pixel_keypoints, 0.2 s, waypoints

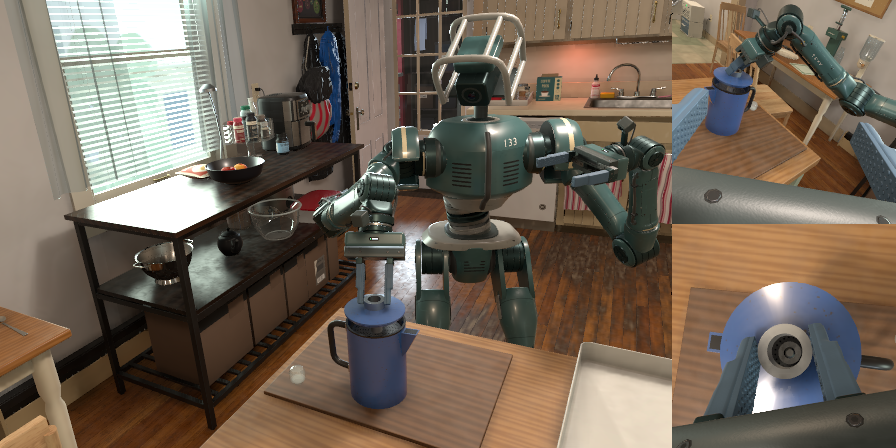R 70 137 942, -4 98 -21, -98 0 19, 38. L 469 -111 1070, -96 21 -17, -25 -42 87, 110. Base. Camera 673, -7 -94 -34

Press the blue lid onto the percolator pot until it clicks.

R538523504542617508532617501 L770404500 B500500500
